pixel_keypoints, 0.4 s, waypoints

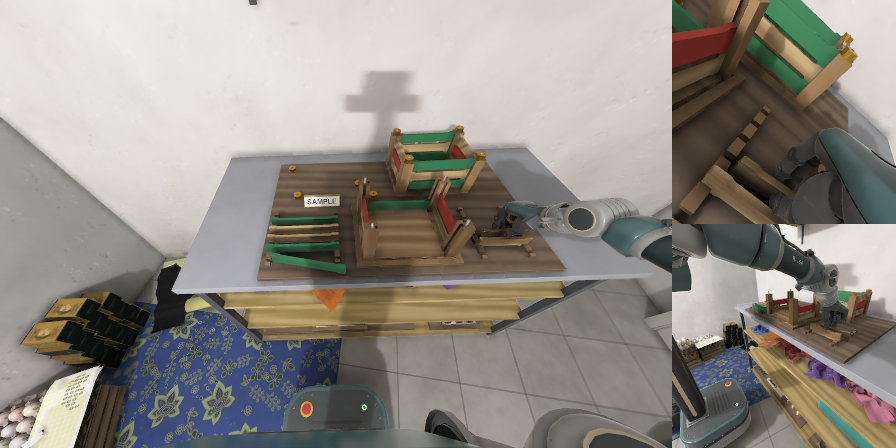R 469 21 637, 2 60 80, -10 -80 59, 3, tips 15 38 124, 23 56 125, 6 56 125, -10 40 62, -21 40 56. Base. Camera 1359, -2 -63 -77

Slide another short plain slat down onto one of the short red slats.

R702450445672500457669494450t501513495i499492497m500494497r500500497l500500498 B500500500
